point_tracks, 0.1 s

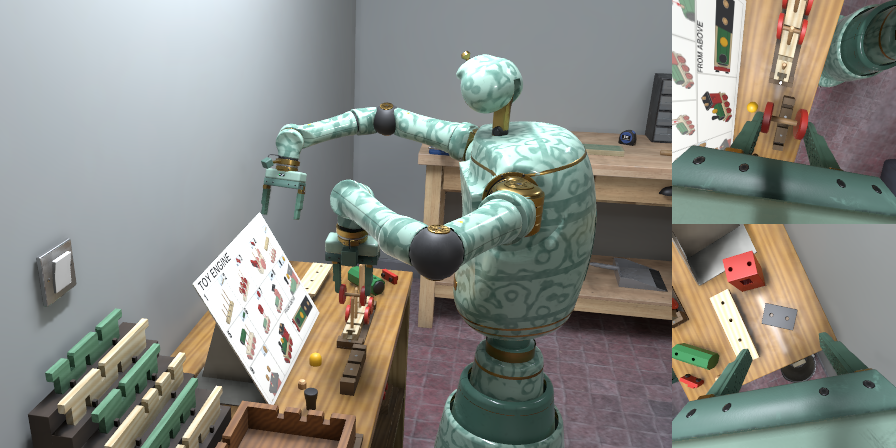R -157 -32 1990, -14 99 4, -91 -14 40, 94. L 37 139 1529, 2 90 44, 98 8 -20, 55. Base. Camera 843, 1 -94 -35
0: (285.5, 169.9, 1.986)
1: (297.4, 214.6, 1.967)
2: (262.3, 209.1, 2.013)
10: (351.8, 237.7, 1.477)
11: (369.1, 288.3, 1.522)
12: (335.4, 285.0, 1.537)
base: (0.000, 0.000, 0.000)

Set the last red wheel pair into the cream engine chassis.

0: (285.5, 169.9, 1.986)
1: (297.3, 214.6, 1.967)
2: (262.3, 209.1, 2.013)
10: (350.6, 229.7, 1.511)
11: (366.7, 275.3, 1.570)
12: (338.3, 272.7, 1.583)
